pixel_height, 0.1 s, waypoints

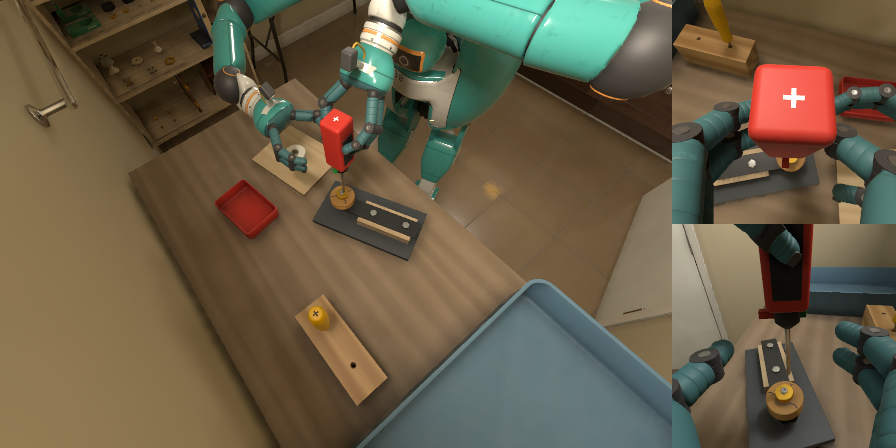R -74 471 412, 77 18 -61, -62 -1 -78, 79, tips 0 -49 146, 12 47 147, -12 47 147. L -21 404 367, -42 72 -56, -78 2 62, 36, tips 0 31 145, 12 -22 146, -12 -22 146. Base. Camera 675, -6 89 45, 100 7 0

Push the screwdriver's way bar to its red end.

R332161205500500500501t500500500i500501500m500501500 L340139272500500500485t500474491i500521493m500521492 B500500500
